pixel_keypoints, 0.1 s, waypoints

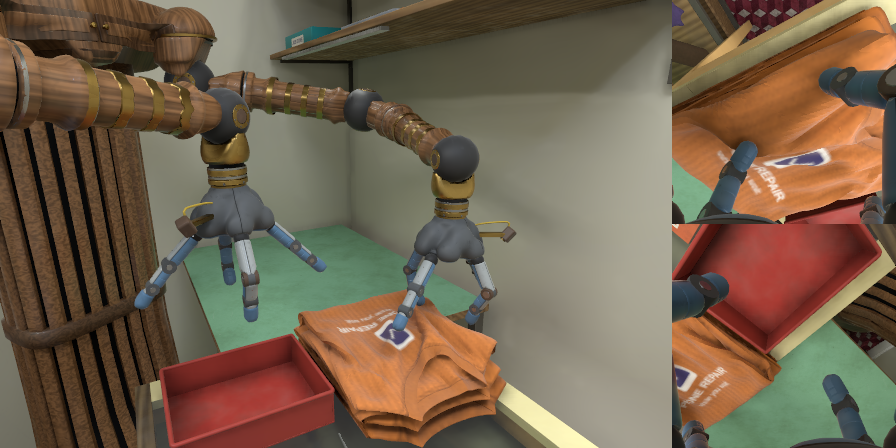R -161 112 704, 3 96 28, -43 -24 87, 129, tips 0 -75 179, 146 0 158, 0 74 179, -146 0 157. L 209 158 818, 0 96 26, 71 18 -68, 89, tips 0 54 179, 145 0 158, -1 -54 179, -146 0 157. Base. Camera 1377, -3 -96 -28

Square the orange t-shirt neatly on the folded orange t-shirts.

R396496500414628496393576503t500500500i500500500m500500500r500500500 L607517503633617508577593501t500501500i500500500m500500500r500500500 B500500500
